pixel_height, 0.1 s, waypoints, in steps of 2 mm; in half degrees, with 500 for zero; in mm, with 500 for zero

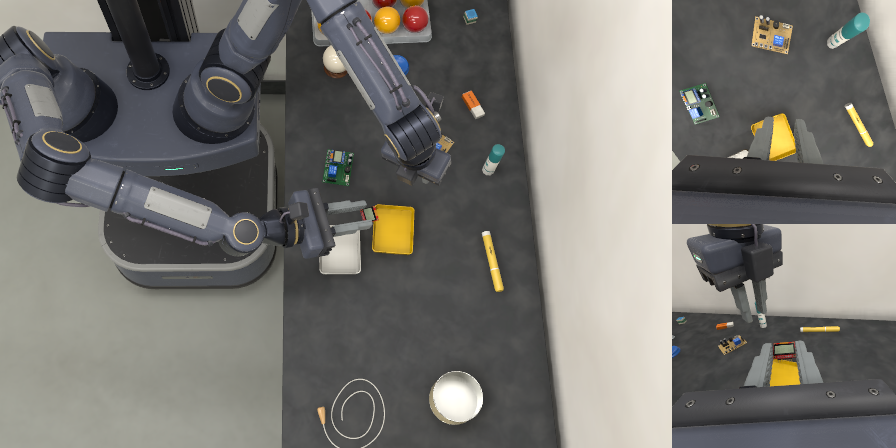R 82 1244 483, 93 26 27, 27 1 -96, 27. L 187 1248 570, 17 97 14, 87 -8 -49, 25. Camera 2182, 3 94 35, 100 -3 0

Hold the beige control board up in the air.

R360214469499500500486 L429152449487419502500
